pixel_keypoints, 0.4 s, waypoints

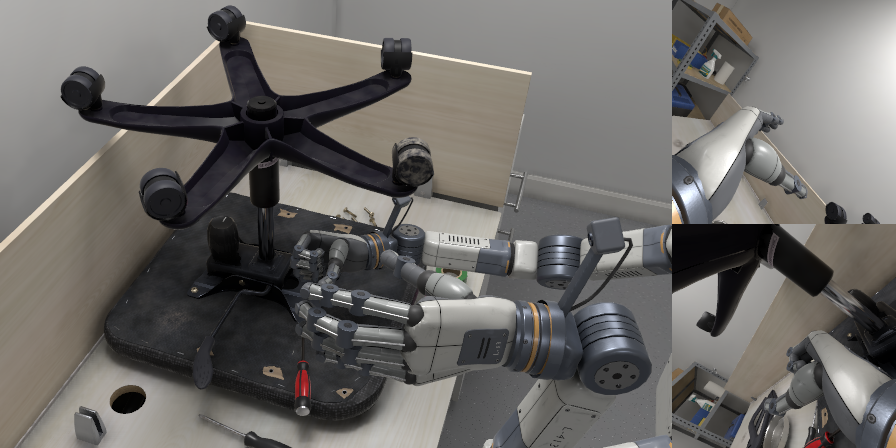R -59 73 1193, -47 44 -76, -87 -37 33, 26, tips 15 0 124, 21 42 64, 6 40 64, -10 38 59, -21 35 57. L 17 47 658, -79 -35 50, 60 -24 77, 96, tips 15 12 123, 21 -106 124, 4 -106 125, -13 -107 122, -28 -104 102. Camera 1033, 3 -77 -63

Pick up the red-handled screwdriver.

R490515489465587493437569496t500499500i500500500m500499501r501500500l500502498 L640669500
